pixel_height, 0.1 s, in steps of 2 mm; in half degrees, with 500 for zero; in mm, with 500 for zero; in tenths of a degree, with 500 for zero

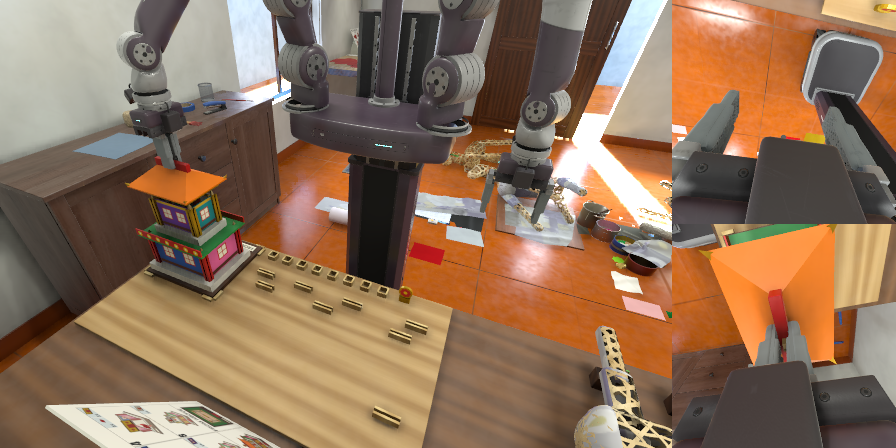R -370 327 705, 0 100 0, -42 0 -91, 11. L 387 401 623, 0 100 -1, -91 1 41, 94. Base. Camera 1384, 1 58 82, 100 -1 0

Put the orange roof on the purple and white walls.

R172162527500500500489 L508210492
